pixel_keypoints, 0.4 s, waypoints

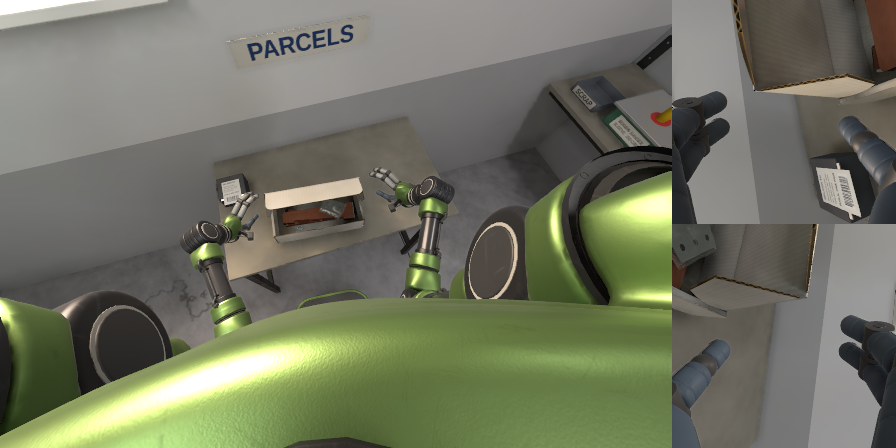R 151 -147 891, -71 -42 57, -29 -56 -77, 88, tips 0 -53 146, 12 52 147, -12 52 147. L -289 -59 867, 41 -64 65, -16 65 74, 88, tips 0 53 145, 12 -52 147, -12 -52 147. Base. Head -12 69. Camera 1815, 0 -37 -93

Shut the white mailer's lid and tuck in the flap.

R569451517543451520538416514i500500500m500500500 L396500514421485517418450511t500500500i500500500m500500500 B505499501 E500500
